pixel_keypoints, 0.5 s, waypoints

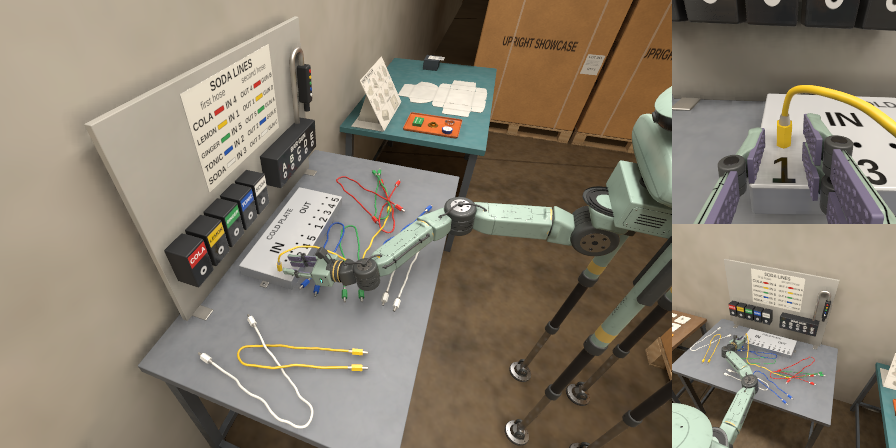R -135 129 1112, -90 -4 43, 36 -65 67, 33. Base. Camera 915, -1 -75 -66

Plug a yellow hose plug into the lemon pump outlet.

R528541386496569422503549424 B500500500
